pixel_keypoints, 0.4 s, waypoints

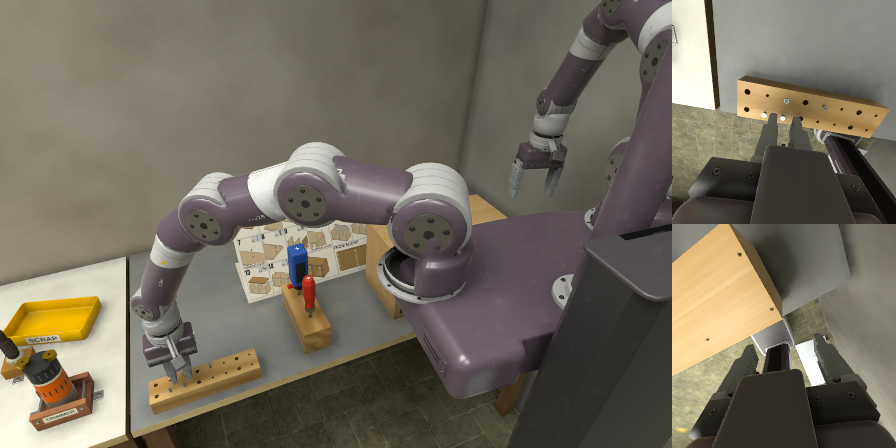R 486 -83 1045, 2 82 57, 100 -5 5, 80. L -335 323 906, 2 82 57, 92 -23 31, 20. Base. Camera 1659, -2 -82 -57

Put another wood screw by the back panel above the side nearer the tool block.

R705383500673451500712448500 L335678519358728517339736518 B500500500
